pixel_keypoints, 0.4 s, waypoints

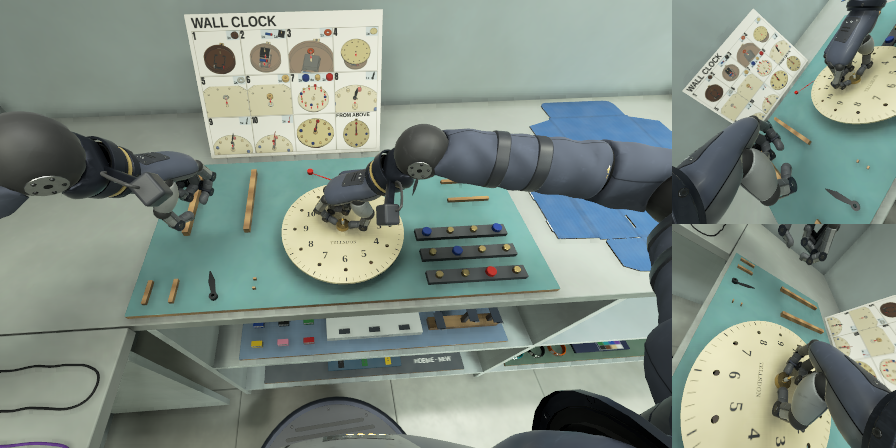R 14 3 583, 1 60 80, -94 -26 20, 9, tips 16 29 107, 18 64 108, 7 44 64, -10 41 57, -21 41 52. L -220 -19 486, 0 60 80, -36 75 -56, 11, tips 17 -29 107, 18 -65 108, 7 -44 74, -10 -41 66, -21 -39 60. Camera 517, 0 -60 -80

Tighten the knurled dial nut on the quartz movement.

R507436500508508496504497504t503510496i502490496m500501498r499502499l500501499 L328392499355493497368468502t501500500i500500500m500500500r500500500l500500500
